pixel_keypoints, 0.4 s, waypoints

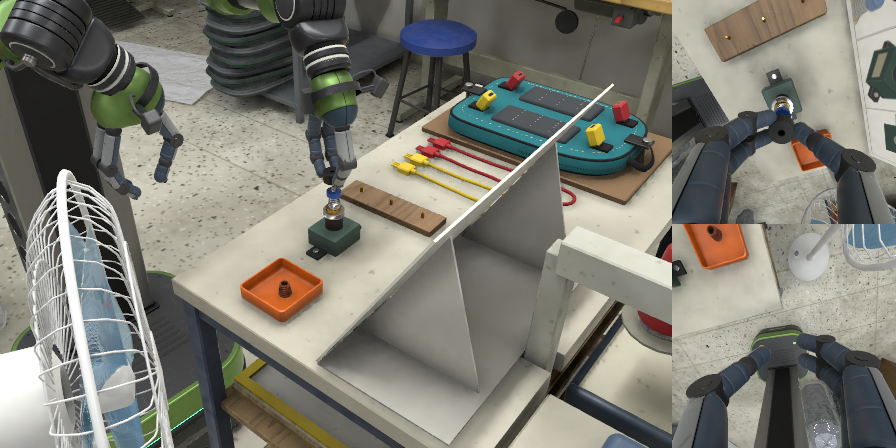R -251 -60 906, 2 81 59, -76 39 -52, 27, tips 0 -23 145, 12 21 146, -12 21 147. L -3 -74 981, 1 81 59, 40 53 -74, 17, tips 0 17 145, 12 -16 146, -12 -18 146. Base. Camera 647, -1 -81 -59

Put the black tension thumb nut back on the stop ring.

R293305500328420501293440499t500500500i500500500m500500500 L495305500500426506494414494t500485494i500511496m500512496 B500500500
